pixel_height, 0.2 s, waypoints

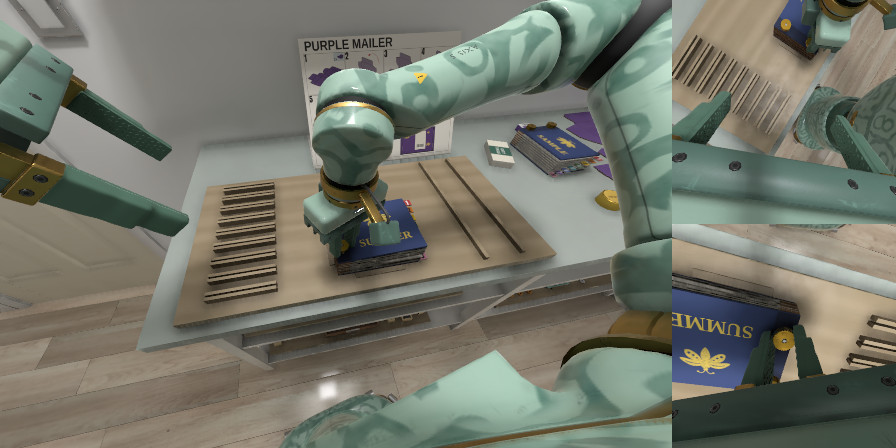R 11 319 211, -3 100 -1, -79 -3 -62, 22. L -165 137 165, 40 88 24, 51 0 -86, 110. Base. Head -21 51. Camera 403, 0 78 63, 100 0 0

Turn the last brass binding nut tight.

R342243085498552500479 L158177267 B500500500 E503500
